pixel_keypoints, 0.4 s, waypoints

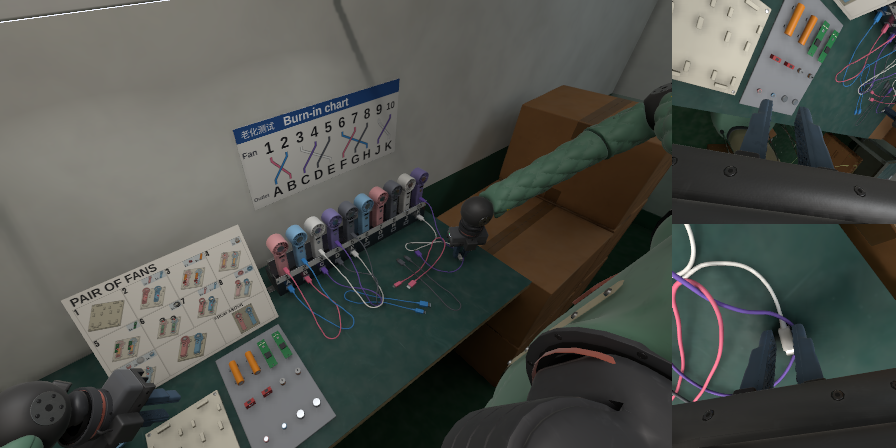R 417 100 1104, 5 66 75, 100 -7 0, 18. L -292 311 561, 36 38 85, 51 -84 16, 24. Base. Camera 842, -5 -75 -66

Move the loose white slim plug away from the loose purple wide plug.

R631509500619543500624542500 L262780501338752501322787501 B500500501
